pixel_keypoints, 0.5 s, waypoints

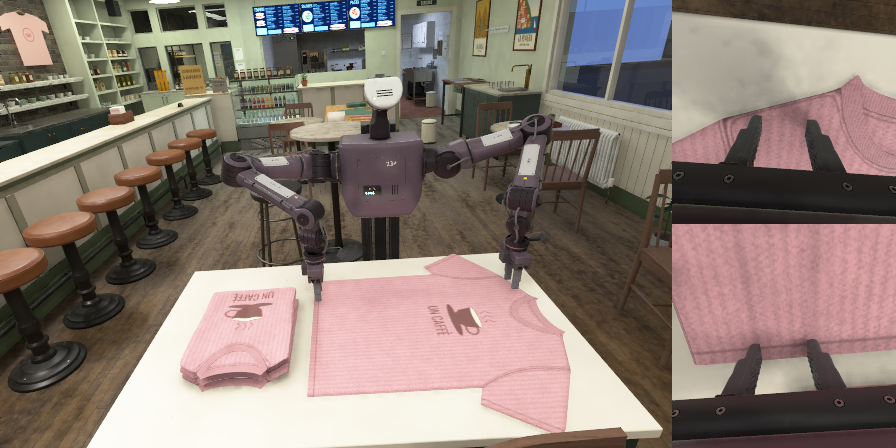R -58 226 1254, 7 91 41, 1 41 -91, 46. L 572 184 1243, 7 91 41, 1 42 -91, 44. Base. Camera 752, -7 -91 -42

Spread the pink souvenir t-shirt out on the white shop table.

R478553500482593496481608504 L678534500
